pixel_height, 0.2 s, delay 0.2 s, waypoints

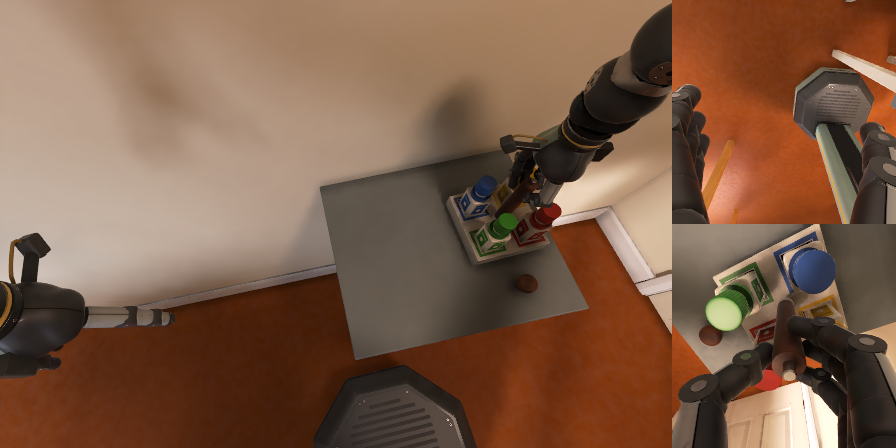R 325 533 303, 0 100 1, 10 -1 99, 21, tips 0 -16 144, 23 11 145, 0 22 148, -23 12 145. L -333 430 44, 0 100 0, 98 0 22, 126, tips 0 76 145, 23 -74 147, 0 -74 147, -23 -74 147. Base. Camera 707, -5 91 41, 100 6 0

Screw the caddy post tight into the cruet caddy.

R527187174500503501502t500499500i500501500m500501500r500502500 L106331278500500500500 B500500500
